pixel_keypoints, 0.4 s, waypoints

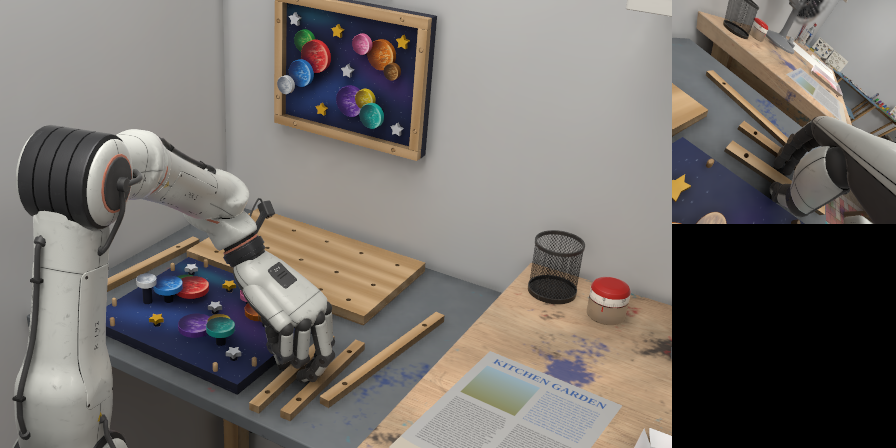R -64 221 1456, -3 89 45, 86 25 -45, 23, tips 22 44 176, 33 89 178, 9 88 178, -14 57 94, -31 55 84. Base. Camera 886, 3 -89 -46

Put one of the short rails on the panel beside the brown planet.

R460609500450700499468711501t501507499i500496499m499496499r500500498l500500499 B500500500
